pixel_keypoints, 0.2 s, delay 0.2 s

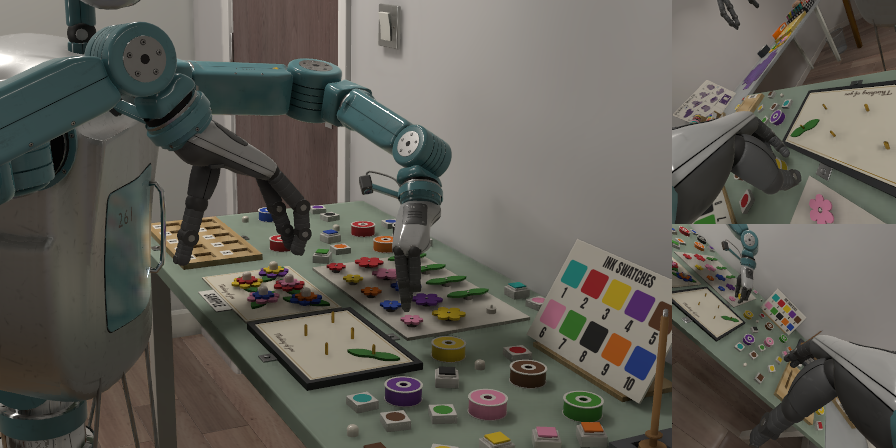R -98 23 1038, 0 96 27, 91 -11 40, 96, tips 15 -12 123, 21 106 124, 4 106 125. L 102 106 1469, 0 97 23, 10 -23 97, 13, tips 15 -27 124, 15 -66 125, 6 -44 74. Base. Camera 564, 0 -96 -27

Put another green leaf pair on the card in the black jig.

R400358500 L603465554599576554605586552t500499500i499500500m500500499
